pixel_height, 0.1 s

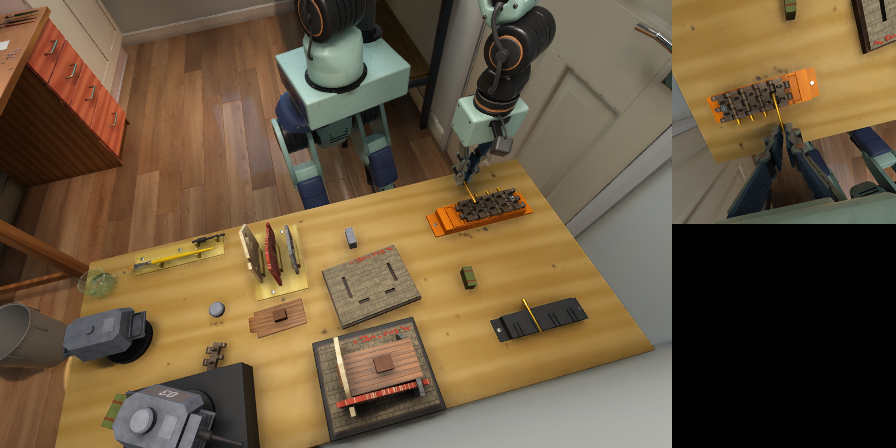R 227 539 431, 0 100 0, -97 0 -23, 7. Base. Camera 619, -7 86 51, 100 8 0

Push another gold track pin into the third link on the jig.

R457166071501500500493 B500500500
